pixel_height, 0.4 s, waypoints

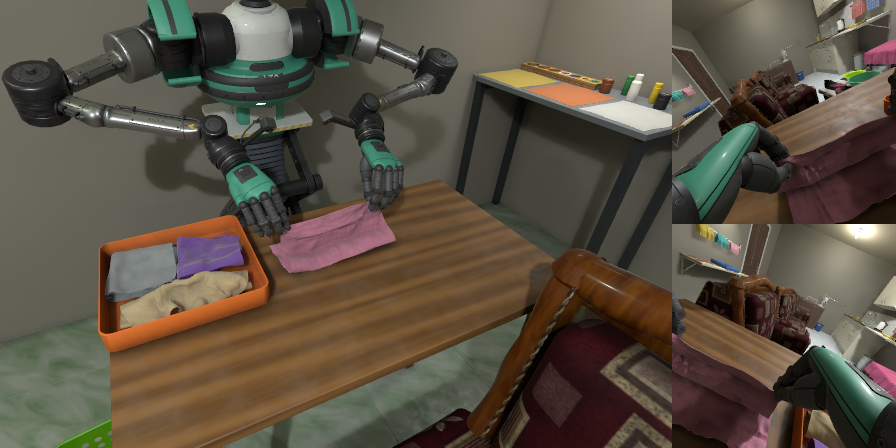R -101 446 646, 39 91 -14, 43 -32 -85, 0, tips 14 41 126, 22 49 125, 4 50 126, -13 47 122, -27 49 110. L 78 451 738, -10 92 -38, -44 30 85, 0, tips 16 -44 122, 21 -57 125, 4 -57 125, -13 -53 122, -28 -55 109. Base. Camera 541, 0 56 83, 100 -1 0

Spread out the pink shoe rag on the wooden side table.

R278228074494500497500t503518494i498491497m500495497r500500500l500500500 L365206069494500497500t500495498i500506498m500501500r500500500l500500500 B500500500
